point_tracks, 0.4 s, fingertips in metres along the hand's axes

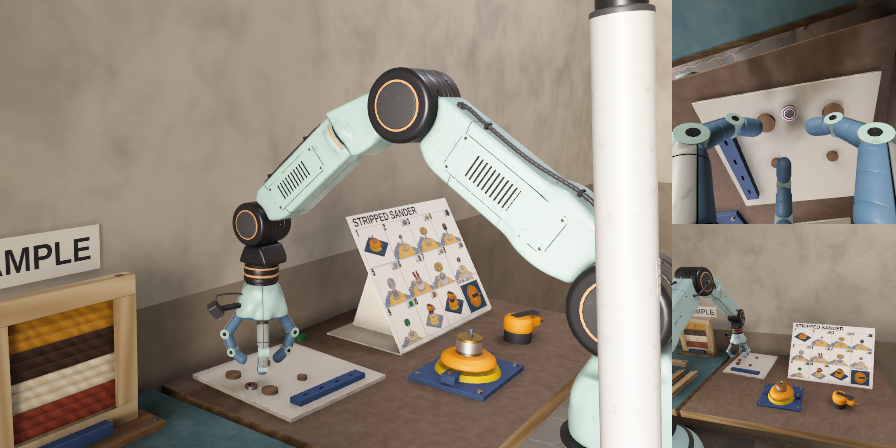R -130 244 1215, -3 98 18, -16 -18 97, 52, tips 0 -34 135, 30 17 136, -30 17 135. Base. Camera 1365, 3 -98 -18
0: (260.4, 296.8, 1.193)
1: (261.1, 371.6, 1.180)
2: (258.6, 355.9, 1.250)
3 thumb: (0.000, -0.034, 0.135)
4 index: (0.030, 0.017, 0.136)
5 middle: (-0.030, 0.017, 0.135)
base: (0.000, 0.000, 0.000)

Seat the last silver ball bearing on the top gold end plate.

0: (252.1, 300.4, 1.191)
1: (252.2, 375.4, 1.177)
2: (250.2, 359.4, 1.247)
3 thumb: (0.000, -0.033, 0.135)
